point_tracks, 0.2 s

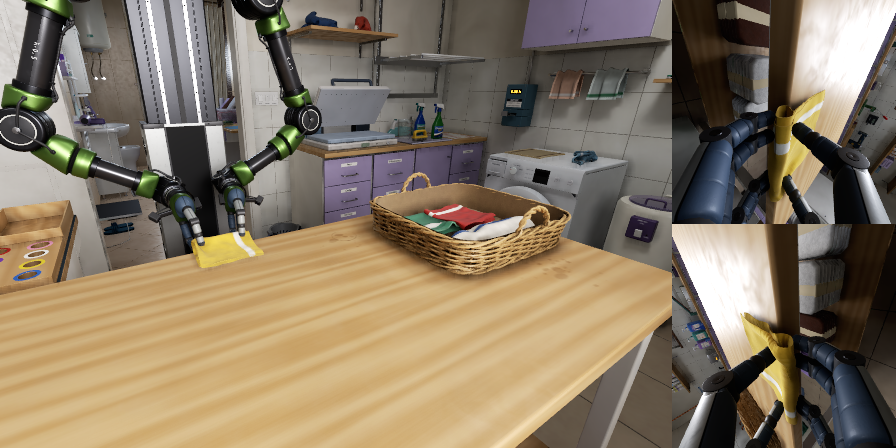R -350 49 892, 51 81 -30, -34 51 79, 14, tips 0 -15 146, 12 16 147, -12 16 147. L -259 29 945, 27 86 -43, 34 -51 -79, 18, tips 0 17 145, 12 -18 147, -12 -17 147. Base. Camera 1263, 0 -93 -36
0: (181.3, 205.2, 0.928)
1: (199.2, 239.1, 0.879)
2: (198.7, 245.2, 0.906)
3: (0.000, -0.015, 0.146)
4: (0.012, 0.016, 0.147)
5: (-0.012, 0.016, 0.147)
10: (233.3, 197.1, 0.996)
11: (240.7, 230.1, 0.930)
12: (239.0, 236.8, 0.960)
13: (0.000, 0.017, 0.145)
14: (0.012, -0.018, 0.147)
15: (-0.012, -0.017, 0.147)
base: (0.000, 0.000, 0.000)

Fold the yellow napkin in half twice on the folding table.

0: (181.1, 203.5, 0.926)
1: (198.9, 239.3, 0.884)
2: (198.5, 243.2, 0.903)
3: (0.000, -0.009, 0.146)
4: (0.012, 0.010, 0.147)
5: (-0.012, 0.010, 0.147)
10: (233.2, 195.6, 0.994)
11: (240.3, 230.3, 0.935)
12: (238.9, 235.1, 0.958)
13: (0.000, 0.012, 0.145)
14: (0.012, -0.013, 0.147)
15: (-0.012, -0.012, 0.147)
